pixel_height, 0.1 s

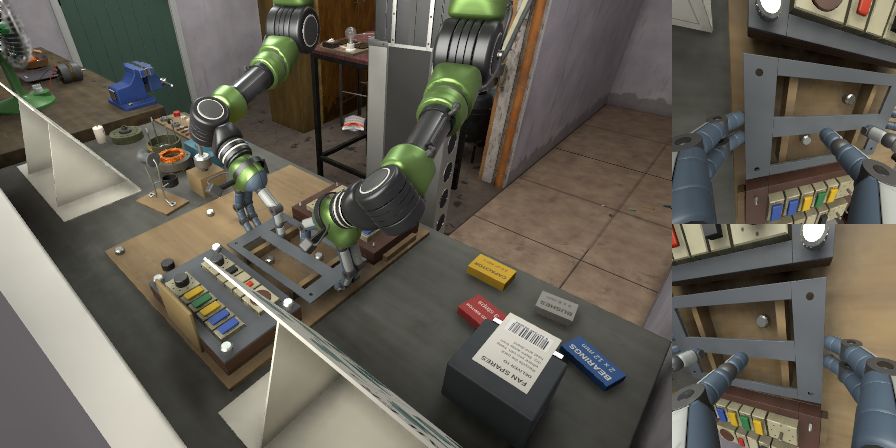R -157 498 680, 23 95 -20, -70 31 65, 82, tips 0 -49 145, 12 50 146, -12 50 146. L -35 497 566, -23 95 21, -70 -31 64, 81, tips 0 49 146, 12 -50 147, -12 -50 146. Base. Camera 558, -2 59 81, 100 3 0

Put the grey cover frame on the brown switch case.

R264215088500500500496t500500500i500495500m500495500 L323249089500500500485t500499500i500504500m500504500 B500500500
